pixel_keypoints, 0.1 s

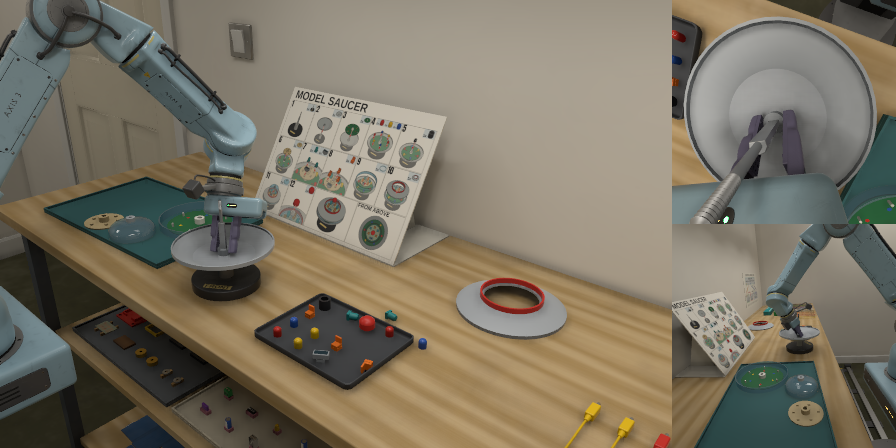R -209 37 1082, -9 99 -9, -98 -7 17, 21. Base. Camera 552, 0 -91 -41

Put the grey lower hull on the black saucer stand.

R389432500397532499367529501
